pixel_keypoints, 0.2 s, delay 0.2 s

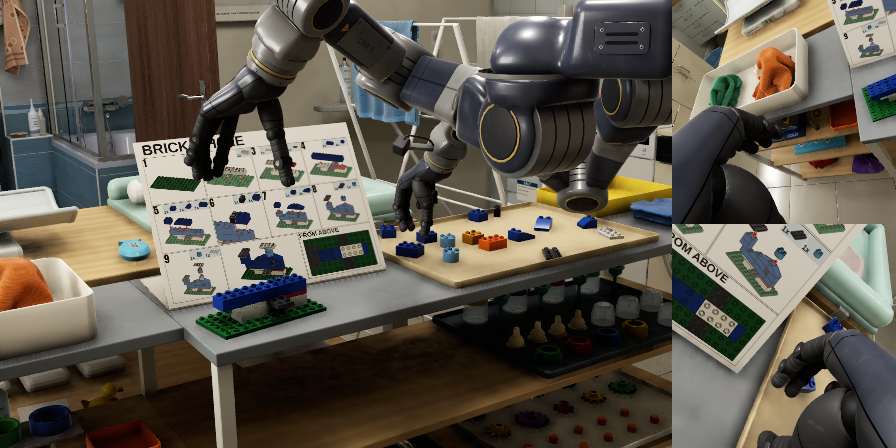R 145 5 1539, 3 97 24, -48 -20 85, 38, tips 15 20 124, 24 73 125, 7 73 126, -10 40 66, -21 39 59. L -106 -63 1036, 3 97 25, 82 12 -56, 96, tips 15 12 123, 21 -106 124, 4 -106 125, -13 -107 122, -28 -104 102. Base. Camera 487, -3 -97 -25

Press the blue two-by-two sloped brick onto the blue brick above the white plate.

R620398538628497536610486539t500500500i500501500m500500500r500500499l500500499 L407275500 B500500500
